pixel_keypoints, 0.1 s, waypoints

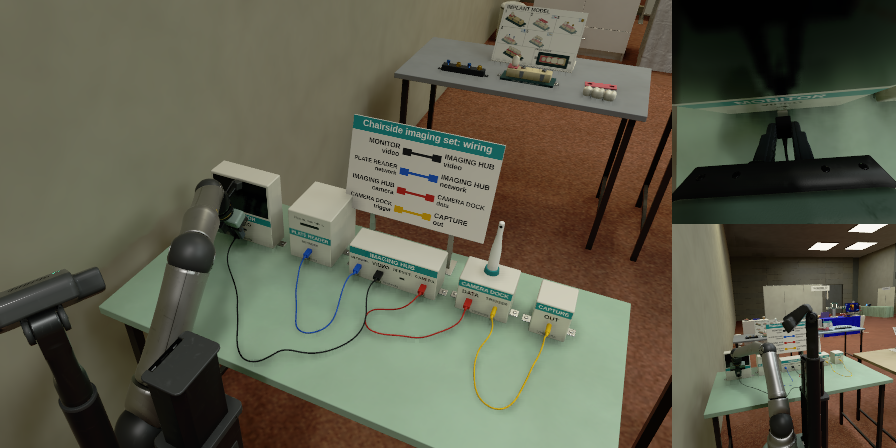R -299 28 1680, 19 50 85, 90 26 -35, 20. Base. Camera 1071, 0 -81 -59

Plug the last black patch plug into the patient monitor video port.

R388481502398509501406513503 B499500500
